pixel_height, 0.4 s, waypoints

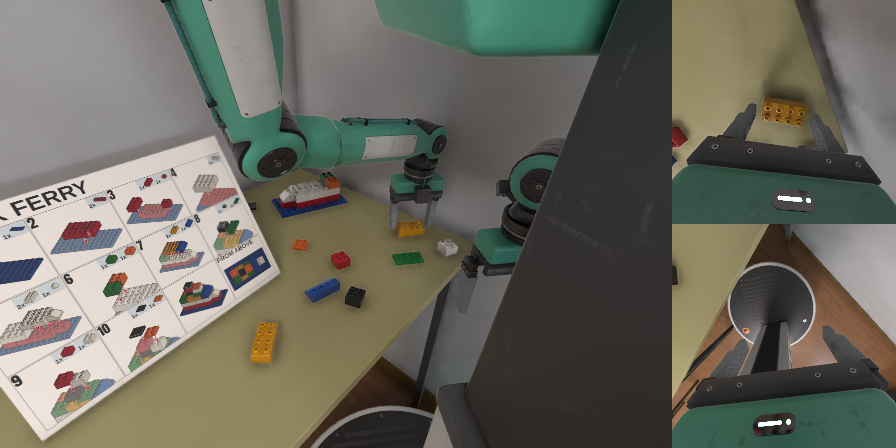R 251 383 362, 0 100 0, 99 0 12, 110. L 184 460 688, -1 100 0, 98 1 17, 79. Base. Camera 491, 0 56 83, 100 -1 0

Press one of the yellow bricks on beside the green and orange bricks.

R499299108500500500500 L409224020500500500500 B500500500
